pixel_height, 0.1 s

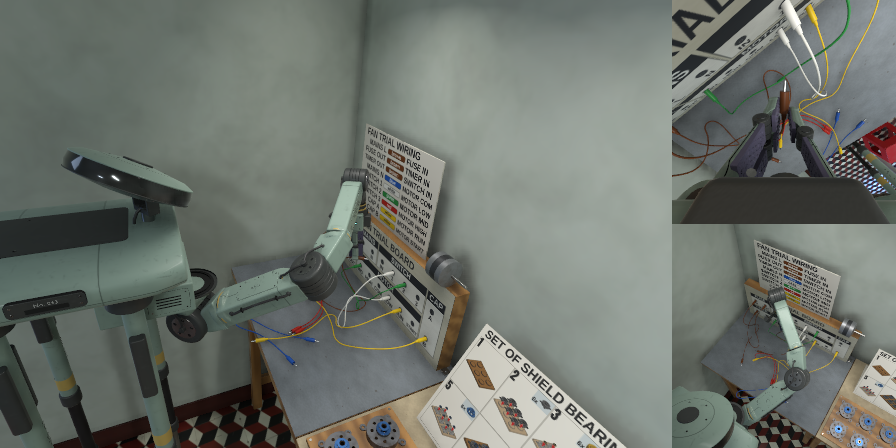R 107 654 1062, 8 99 -12, -19 -10 -98, 11. Base. Camera 867, 3 46 89, 100 -7 0

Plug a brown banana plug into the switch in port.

R359253208499461499489
